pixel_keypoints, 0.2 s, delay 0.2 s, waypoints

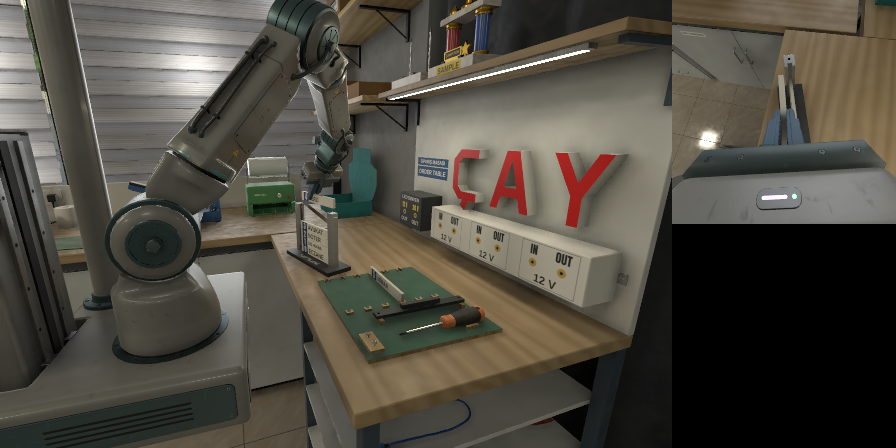R -73 -91 1017, -34 62 71, 84 -14 53, 7. Base. Camera 1285, -2 -97 -25

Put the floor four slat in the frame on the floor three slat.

R485413544471454542475454538 B501500500
